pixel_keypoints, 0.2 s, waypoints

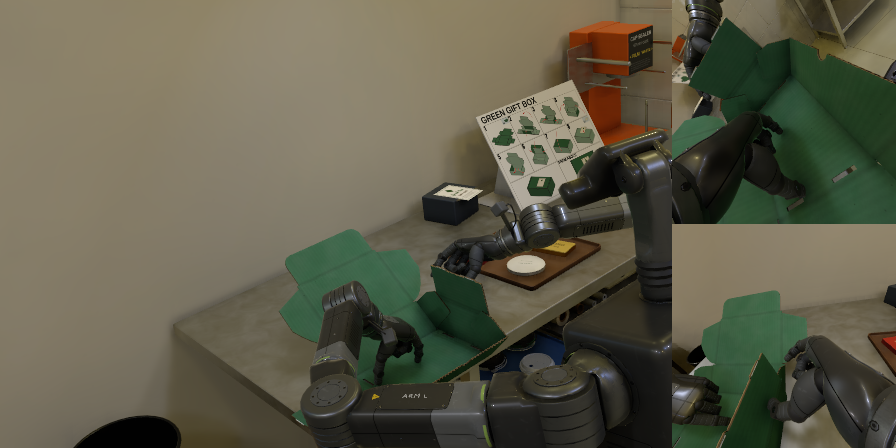R 234 119 1705, -59 81 -2, -49 -34 80, 42, tips 14 9 122, 15 90 124, 6 44 75, -10 40 66, -22 39 60. L 124 286 1616, 6 87 49, -81 33 -48, 59, tips 15 4 125, 15 -97 124, 6 -44 74, -10 -40 66, -21 -39 59. Base. Camera 914, -14 -91 -38

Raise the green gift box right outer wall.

R637526521615598508597587513t500497503i500501502m500500500r500500500l500500501 L560647502550730504574709499t505495501i501501500m500500500r500500499l500500500
